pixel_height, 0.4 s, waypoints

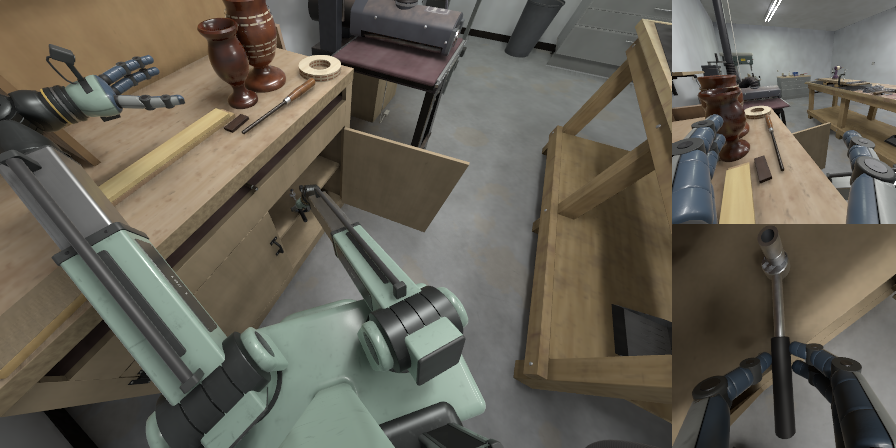R -179 948 685, -31 90 29, 89 17 42, 20, tips 0 -22 146, 12 14 148, -12 16 147. L -368 245 507, 76 7 65, 64 9 -76, 126, tips 0 75 145, 12 -74 147, -12 -74 147. Camera 967, 0 85 53, 100 0 0

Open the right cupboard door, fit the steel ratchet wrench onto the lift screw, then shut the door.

R301208038510500505480t500534482i500474486m500473487 L161081723500500500500
